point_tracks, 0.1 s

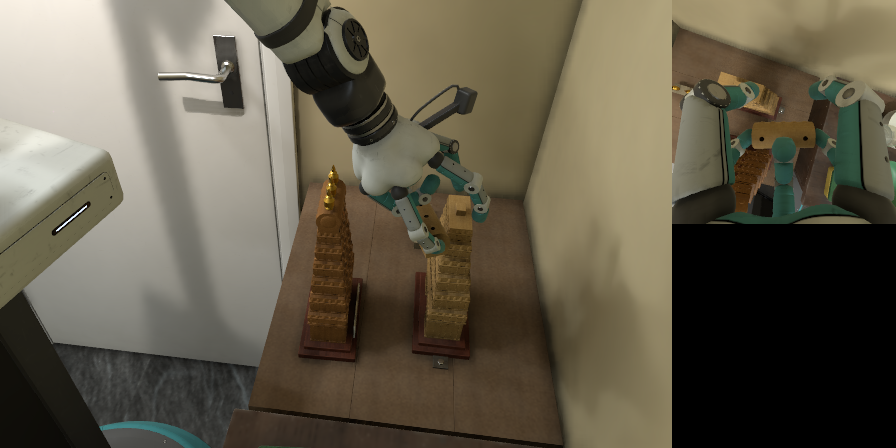R 122 -10 698, 53 64 56, -58 75 -31, 66, tips 0 -58 147, 55 -17 146, 27 36 148, 12 -17 93, -43 -15 147. Base. Camera 753, 0 -74 -67
0: (387.1, 145.9, 0.631)
1: (451.2, 189.8, 0.711)
2: (414.4, 241.6, 0.684)
3: (0.000, -0.058, 0.147)
4: (0.055, -0.017, 0.146)
5: (0.027, 0.036, 0.148)
6: (0.012, -0.017, 0.093)
7: (-0.043, -0.015, 0.147)
base: (0.000, 0.000, 0.000)

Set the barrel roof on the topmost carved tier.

0: (385.7, 106.7, 0.650)
1: (444.4, 164.4, 0.724)
2: (405.7, 200.2, 0.710)
4: (0.055, -0.018, 0.147)
5: (0.014, 0.025, 0.144)
7: (-0.029, -0.007, 0.143)
